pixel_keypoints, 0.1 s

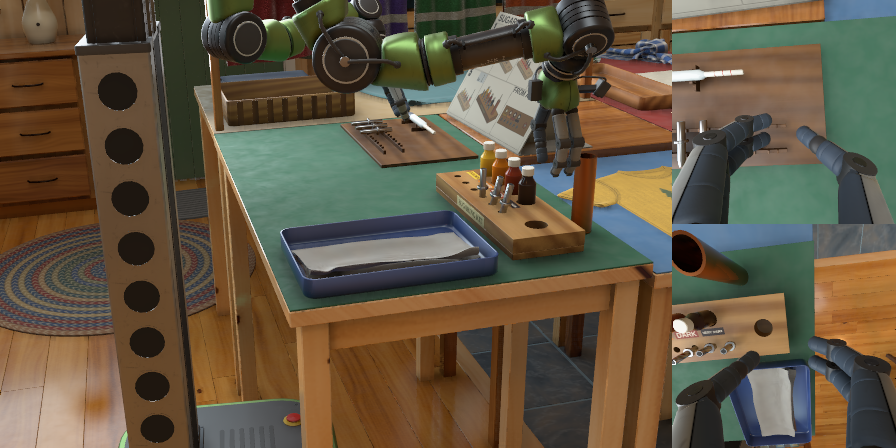R 348 -103 1404, 3 93 36, 23 34 -91, 53, tips 0 -35 145, 12 34 147, -12 34 146. L 151 -257 1984, 39 82 43, 10 42 -90, 27, tips 0 22 145, 12 -22 146, -12 -22 146. Base. Camera 1389, -3 -93 -36

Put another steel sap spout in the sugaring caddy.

R718294500703393501725414498i500500500m500500500 L546259527557335532552325530t500500500i500500501m500500499 B500500500
